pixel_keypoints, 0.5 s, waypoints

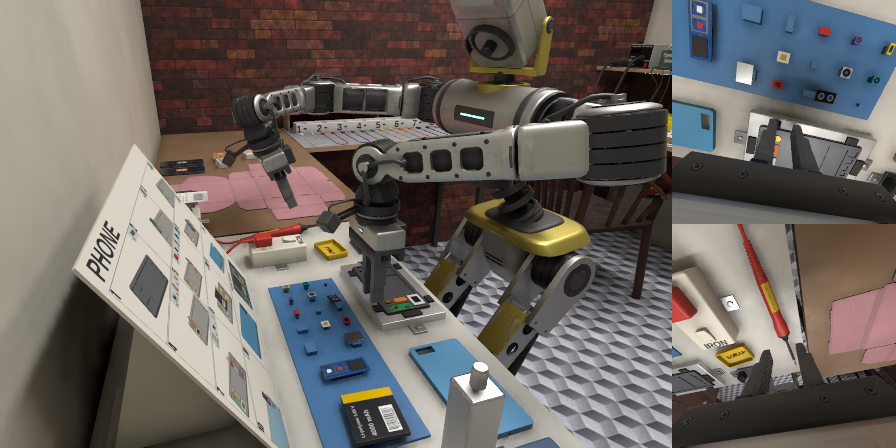R -104 -56 966, 32 83 46, -31 -37 88, 33. L 60 106 696, -1 94 35, -31 -33 89, 20. Base. Camera 409, 0 -92 -39

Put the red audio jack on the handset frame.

R432389500 L463493462457590468463610467 B500500500
